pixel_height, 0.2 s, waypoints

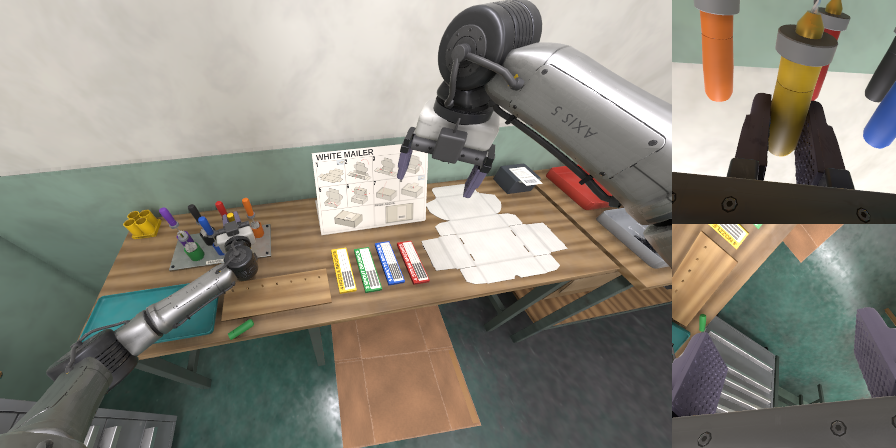R 161 249 314, 0 100 0, 91 0 -42, 94. L -322 569 501, -41 2 91, -91 0 -41, 21. Camera 740, 0 76 65, 100 0 0

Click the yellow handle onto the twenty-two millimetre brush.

R435175491 L231218175500500500490
